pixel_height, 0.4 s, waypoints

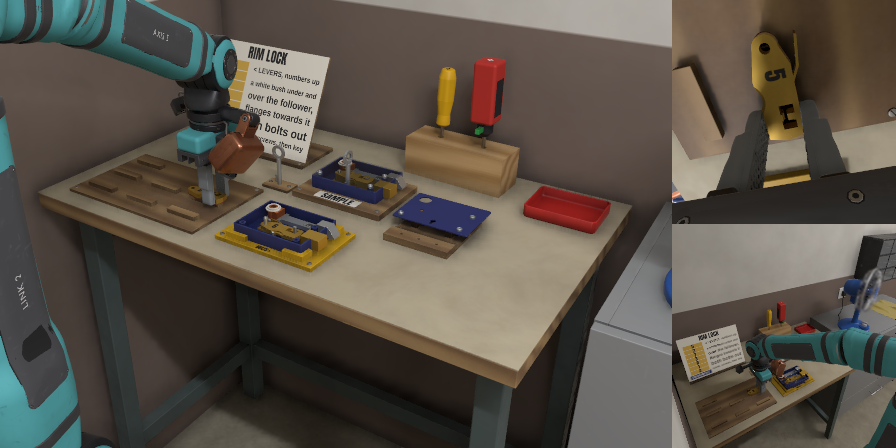R -201 560 1147, 0 100 0, 55 0 84, 26. Camera 582, 0 47 88, 100 0 0

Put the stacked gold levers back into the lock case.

R214182041500500500491
